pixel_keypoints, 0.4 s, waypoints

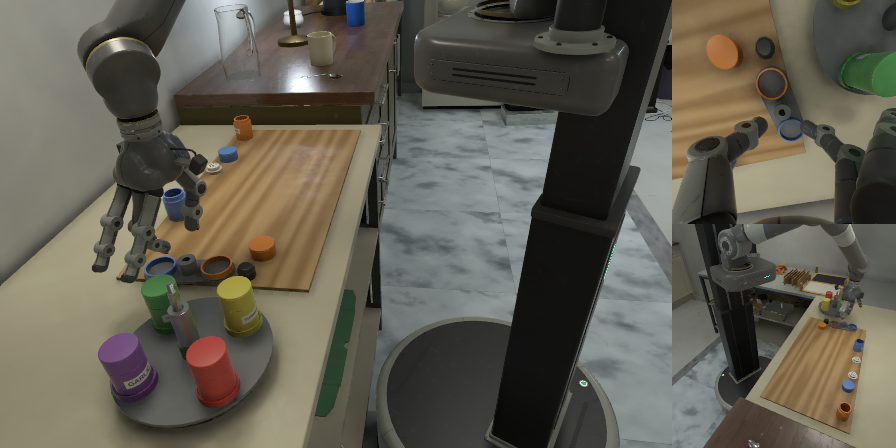R -268 12 785, 8 82 56, -47 53 -71, 43, tips 0 -34 176, 30 123 158, 0 32 178, -30 125 157. Base. Camera 533, -8 -82 -56

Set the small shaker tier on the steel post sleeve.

R323429517356507513331534520t500500500i500502498m500500500r500499500 B500500500
